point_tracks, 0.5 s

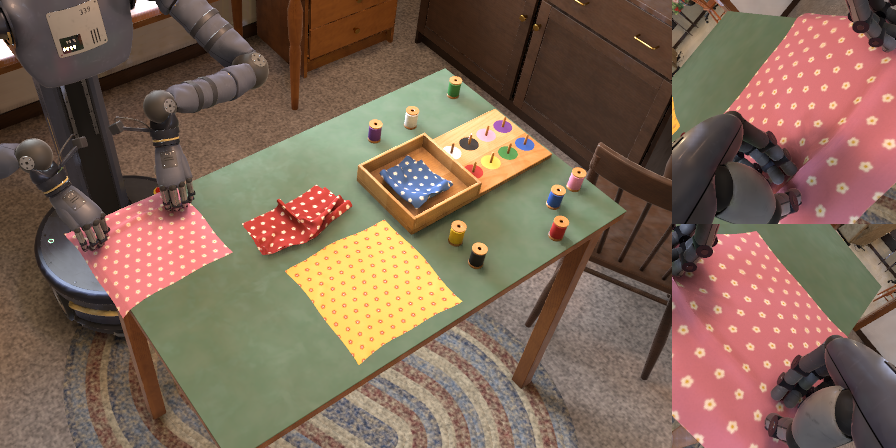R -533 26 1667, -4 66 75, 83 44 -35, 12, tips 15 33 125, 21 60 125, 4 61 125, -13 61 122, -28 63 109. L -384 -52 1745, -5 66 75, -28 -73 63, 11, tips 14 -34 124, 21 -61 125, 4 -61 125, -13 -61 122, -28 -63 109. Base. Camera 1310, 4 -66 -75
0: (82.6, 197.8, 1.577)
1: (88.9, 231.7, 1.672)
2: (99.3, 238.2, 1.661)
3: (0.015, 0.033, 0.125)
4: (0.021, 0.060, 0.125)
5: (0.004, 0.061, 0.125)
6: (-0.013, 0.061, 0.122)
7: (-0.028, 0.063, 0.109)
10: (162.7, 163.1, 1.655)
11: (168.2, 195.6, 1.754)
12: (170.1, 205.2, 1.735)
13: (0.014, -0.034, 0.124)
14: (0.021, -0.061, 0.125)
15: (0.004, -0.061, 0.125)
16: (-0.013, -0.061, 0.122)
17: (-0.028, -0.063, 0.109)
base: (0.000, 0.000, 0.000)

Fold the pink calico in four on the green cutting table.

0: (85.7, 200.6, 1.575)
1: (88.4, 231.8, 1.673)
2: (100.1, 239.7, 1.663)
3: (0.015, 0.030, 0.125)
10: (163.1, 166.6, 1.652)
11: (168.1, 195.4, 1.757)
12: (170.3, 206.8, 1.737)
13: (0.016, -0.031, 0.125)
14: (0.021, -0.060, 0.125)
